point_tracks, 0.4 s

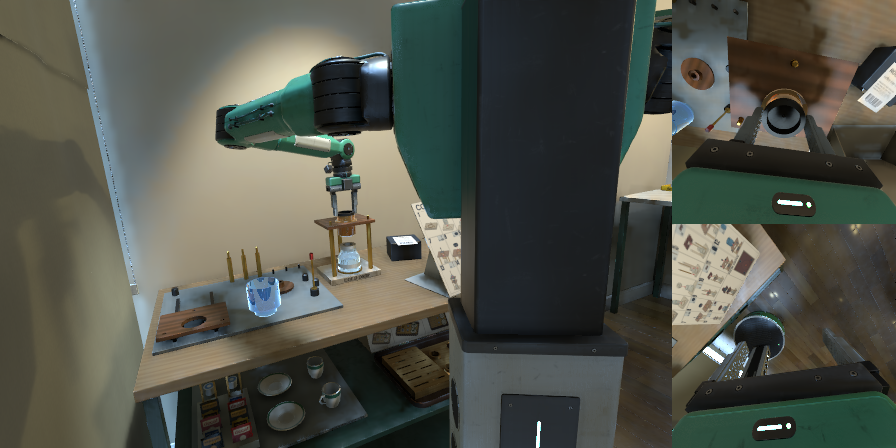R 688 -273 924, 7 97 22, 98 -4 -17, 110. L 31 -45 1206, 8 97 22, 93 -15 35, 61. Base. Camera 461, -7 -97 -22
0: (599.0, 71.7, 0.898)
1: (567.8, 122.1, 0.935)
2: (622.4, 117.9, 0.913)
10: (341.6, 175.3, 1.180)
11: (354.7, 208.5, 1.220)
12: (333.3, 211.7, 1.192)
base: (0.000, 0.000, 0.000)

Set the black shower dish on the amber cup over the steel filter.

0: (599.1, 71.7, 0.897)
1: (568.0, 122.2, 0.935)
2: (622.5, 118.0, 0.913)
10: (341.7, 175.8, 1.181)
11: (356.3, 208.8, 1.223)
12: (331.5, 212.4, 1.190)
